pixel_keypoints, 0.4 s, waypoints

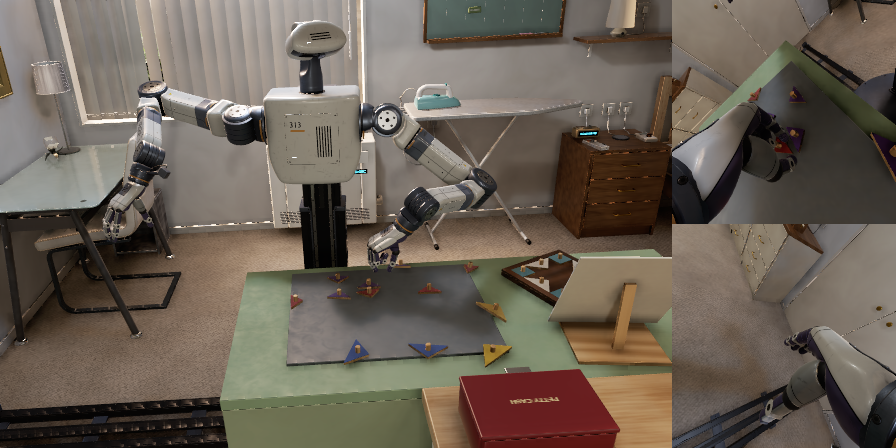R -589 19 1609, 4 91 42, -67 34 -66, 96, tips 15 -12 123, 21 106 124, 4 106 125, -13 107 122, -28 104 102. L 129 122 1552, 5 91 42, 100 -3 -6, 12, tips 15 -28 124, 15 -66 125, 6 -43 74, -10 -40 66, -22 -39 60. Base. Camera 1684, -4 -91 -42

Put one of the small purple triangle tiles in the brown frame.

R288451500314498500278519500 L529512508538569507524569508t500500500i500500500m500500500r500499499l500500499 B500500500
